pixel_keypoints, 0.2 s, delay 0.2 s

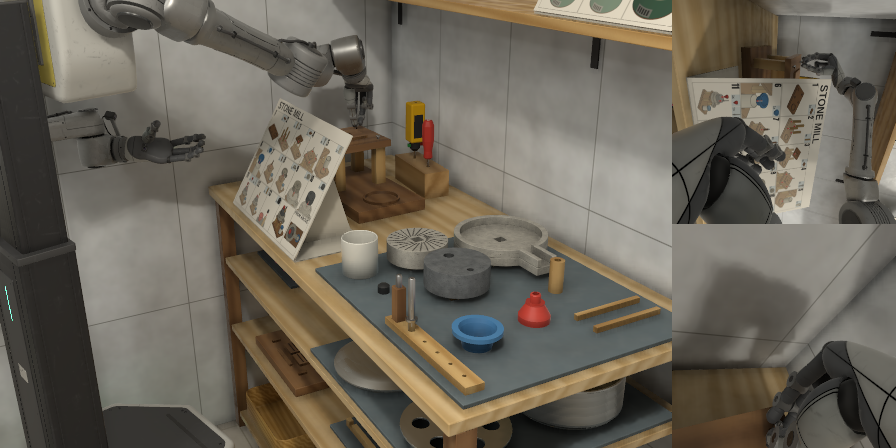R 55 -284 2157, 3 93 37, 31 -36 88, 3, tips 17 40 134, 26 59 136, 7 59 135, -11 44 66. L -375 -221 1873, 68 -29 -67, -73 -29 -62, 104, tips 9 10 133, 25 -112 135, 6 -113 135, -11 -113 131. Base. Camera 1520, -3 -93 -37

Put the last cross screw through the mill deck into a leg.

R518283501519348502520347499t500501500i500498499m500499500r500500500 L317387500t500500500i500500500m500500500 B500500500
